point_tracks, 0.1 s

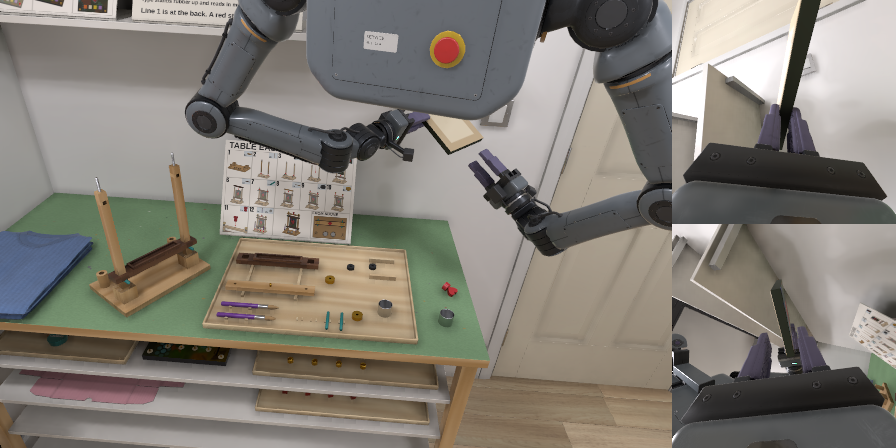R 367 -161 1129, -56 -78 27, -29 49 82, 38. L 220 -271 1144, 78 -38 50, -29 49 82, 15. Base. Camera 1593, 5 -85 -52
0: (510.5, 195.8, 1.096)
1: (485.6, 152.4, 1.105)
2: (472.9, 166.4, 1.153)
10: (386.9, 130.7, 1.084)
11: (417.4, 122.6, 1.159)
12: (423.5, 113.2, 1.130)
base: (0.000, 0.000, 0.000)

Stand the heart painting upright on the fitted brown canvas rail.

0: (507.8, 192.0, 1.100)
1: (483.2, 148.7, 1.109)
2: (470.6, 162.9, 1.158)
10: (386.9, 130.7, 1.084)
11: (418.7, 120.5, 1.152)
12: (422.2, 115.2, 1.136)
